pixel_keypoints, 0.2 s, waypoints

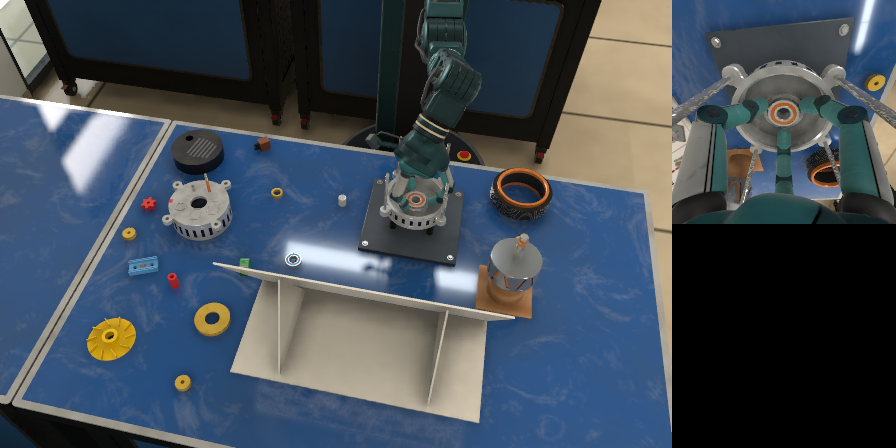R 156 -54 1199, 1 63 78, 73 -53 42, 44, tips 0 -30 152, 26 15 152, -26 15 152. Base. Camera 981, -1 -63 -78

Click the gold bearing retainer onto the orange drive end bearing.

R585390499567470498591442500t500499500i502501501m499501501
